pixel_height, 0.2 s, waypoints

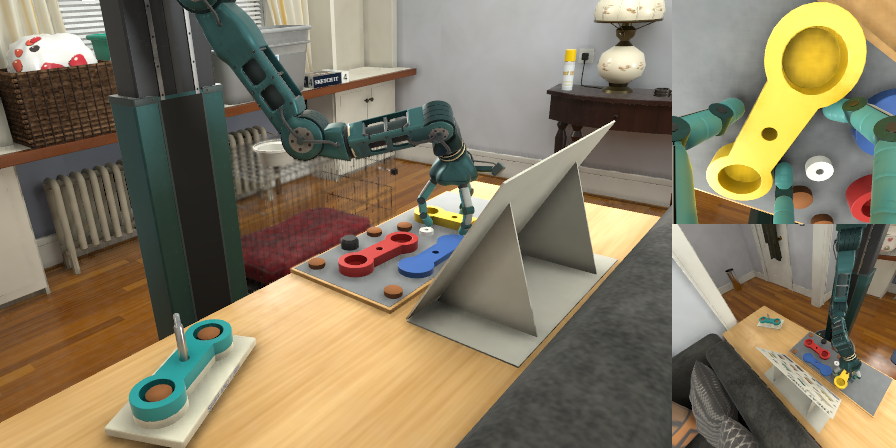R 232 465 1110, -1 100 0, -67 -1 -74, 80, tips 0 -48 153, 41 24 152, -42 24 152. Base. Camera 490, -2 38 92, 100 5 0

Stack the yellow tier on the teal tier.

R451220025500500500497t500503500i498499500m502499500 B500500500
